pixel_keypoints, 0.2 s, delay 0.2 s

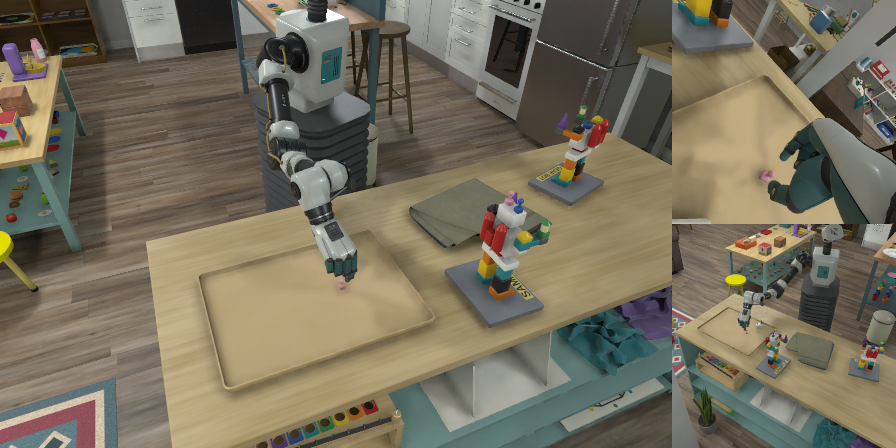R 14 113 1108, 0 79 62, 59 50 -63, 17, tips 15 24 124, 15 69 125, 6 43 74, -10 40 66, -22 39 59. Base. Camera 833, -1 -79 -62

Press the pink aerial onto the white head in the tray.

R505512502501565499509576503t500500501i500500499m500500500r500500500l501500500 B500500500
